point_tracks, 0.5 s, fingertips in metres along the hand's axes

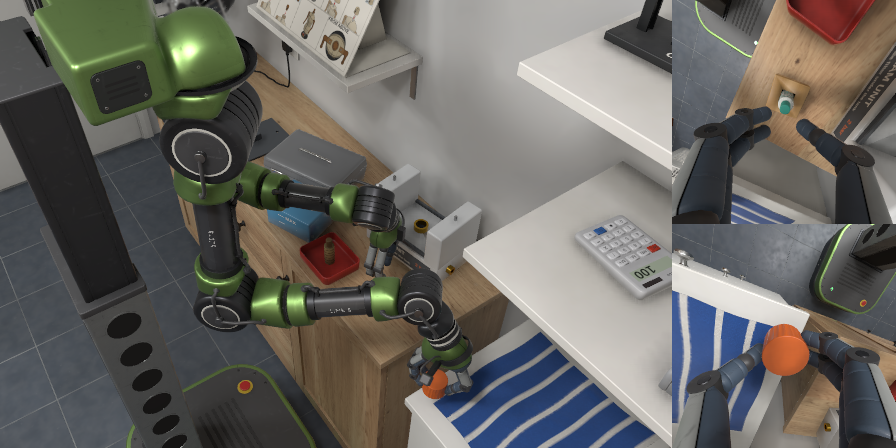R 191 303 1231, -6 68 74, -86 -41 31, 36, tips 0 -27 145, 12 26 146, -12 26 146. L 105 95 1446, -2 75 67, 51 -57 65, 27, tips 0 22 145, 12 -22 146, -12 -22 147. Base. Camera 1232, -2 -70 -71
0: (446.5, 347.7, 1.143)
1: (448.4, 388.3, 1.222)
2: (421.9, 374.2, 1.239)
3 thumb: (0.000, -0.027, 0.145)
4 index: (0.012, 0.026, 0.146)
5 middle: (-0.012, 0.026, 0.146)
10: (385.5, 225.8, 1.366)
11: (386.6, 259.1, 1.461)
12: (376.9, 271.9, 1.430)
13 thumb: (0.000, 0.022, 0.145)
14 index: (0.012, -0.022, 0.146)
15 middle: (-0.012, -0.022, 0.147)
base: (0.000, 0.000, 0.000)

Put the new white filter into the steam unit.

0: (446.4, 347.5, 1.143)
1: (444.8, 386.2, 1.224)
2: (425.3, 375.9, 1.237)
3 thumb: (0.000, 0.004, 0.132)
4 index: (0.012, -0.003, 0.134)
5 middle: (-0.012, -0.002, 0.135)
10: (384.3, 241.4, 1.400)
11: (385.4, 273.0, 1.496)
12: (376.0, 285.8, 1.465)
13 thumb: (0.000, 0.023, 0.145)
14 index: (0.012, -0.023, 0.146)
15 middle: (-0.012, -0.023, 0.147)
